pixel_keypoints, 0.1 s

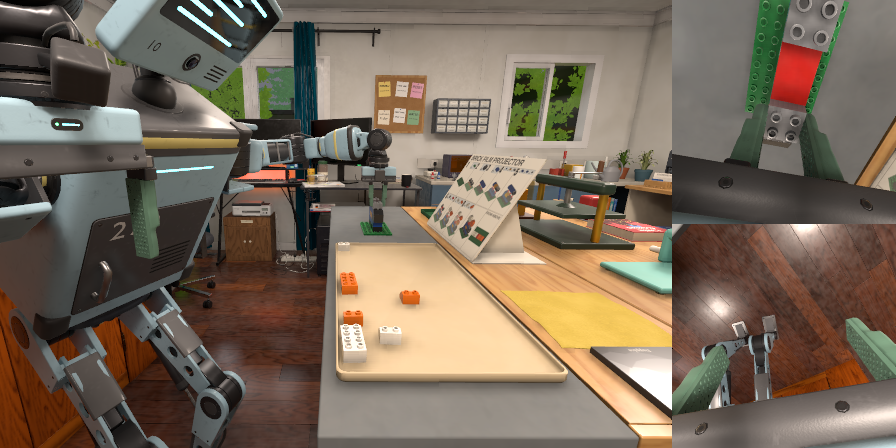R -206 33 257, -1 97 25, -41 22 -89, 110. L 141 -73 1109, -1 97 24, 100 1 1, 30. Base. Camera 1097, 1 -97 -24

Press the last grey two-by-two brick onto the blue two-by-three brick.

R214320507318526504135610507 L541416502542469501537469501 B500500500
